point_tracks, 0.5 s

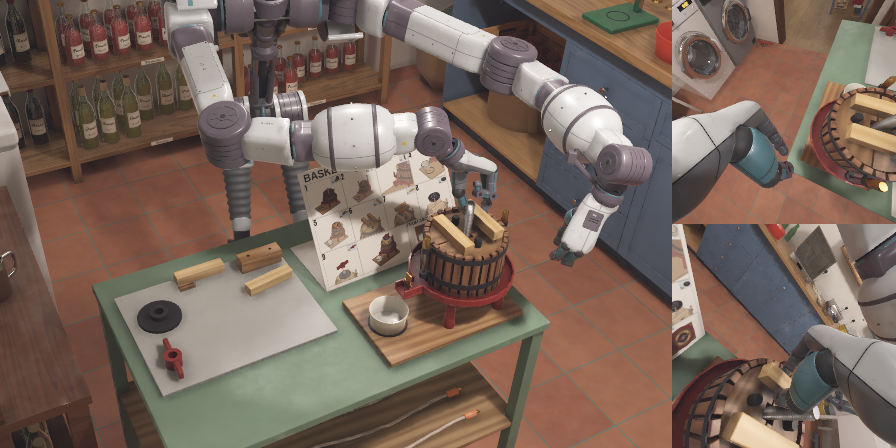R 325 -31 1972, 13 92 37, 88 -28 39, 10, tips 22 36 153, 24 78 155, 9 56 79. L 491 51 1894, -18 35 92, 30 -87 39, 3, tips 21 -41 153, 24 -76 155, 9 -54 93. Base. Camera 1449, 3 -78 -62
0: (472.6, 160.0, 1.927)
1: (470.9, 211.2, 1.966)
2: (481.7, 207.6, 1.978)
3: (0.022, 0.036, 0.153)
4: (0.024, 0.078, 0.155)
5: (0.009, 0.056, 0.079)
10: (580.8, 227.6, 1.784)
11: (557.9, 241.6, 1.899)
12: (555.9, 250.9, 1.890)
13: (0.021, -0.041, 0.153)
14: (0.024, -0.076, 0.155)
15: (0.009, -0.054, 0.093)
base: (0.000, 0.000, 0.000)

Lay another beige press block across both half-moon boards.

0: (470.6, 164.4, 1.934)
1: (471.0, 214.7, 1.974)
2: (478.3, 212.4, 1.981)
3: (0.025, 0.060, 0.145)
4: (0.027, 0.055, 0.147)
5: (0.009, 0.056, 0.078)
10: (580.7, 227.5, 1.784)
11: (557.9, 241.5, 1.899)
12: (555.8, 250.9, 1.890)
15: (0.009, -0.055, 0.092)
